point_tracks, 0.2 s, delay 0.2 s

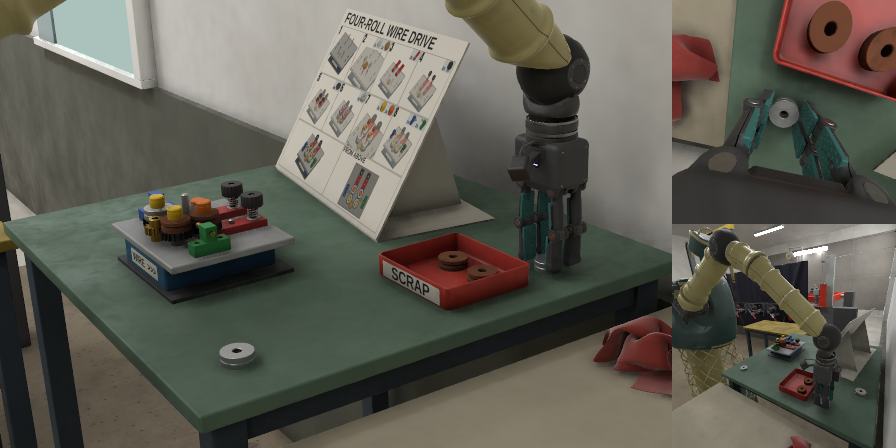R 273 31 1336, 5 94 33, -52 -26 81, 37. Base. Camera 1379, -5 -94 -34
0: (550.2, 156.9, 1.295)
1: (564.0, 253.5, 1.312)
2: (533.5, 241.1, 1.359)
base: (0.000, 0.000, 0.000)

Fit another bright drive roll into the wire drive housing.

0: (548.4, 145.0, 1.291)
1: (560.6, 241.4, 1.310)
2: (533.5, 230.7, 1.351)
